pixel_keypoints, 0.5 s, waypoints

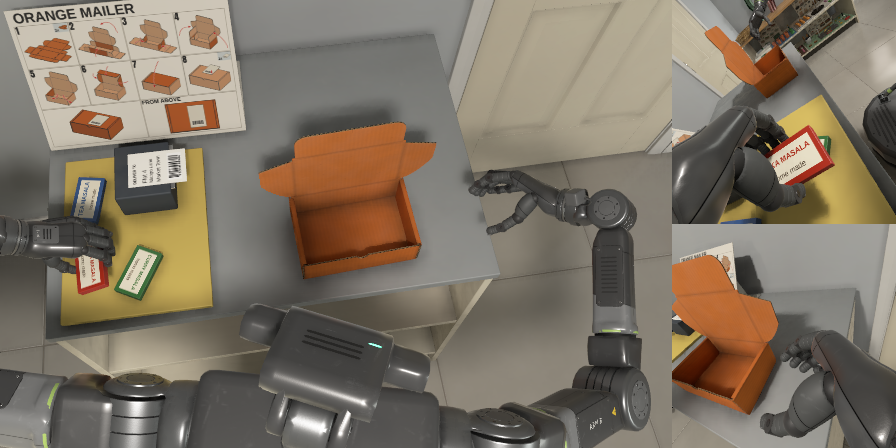R 278 -28 1231, -77 44 46, -27 -88 40, 70, tips 15 4 124, 21 90 125, 4 89 125, -13 90 122, -28 92 108. L -448 73 1207, 18 40 90, -96 27 8, 50, tips 15 -12 124, 21 -77 125, 4 -77 125, -13 -77 121, -28 -90 109. Base. Camera 2048, 2 -42 -91

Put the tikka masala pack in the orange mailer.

R705431500656510499638444501t500500500i500500500m500500500r500500500l500500500 L332488490340536489370525493t501485498i501508499m500505499r500501500l500500500 B500500500
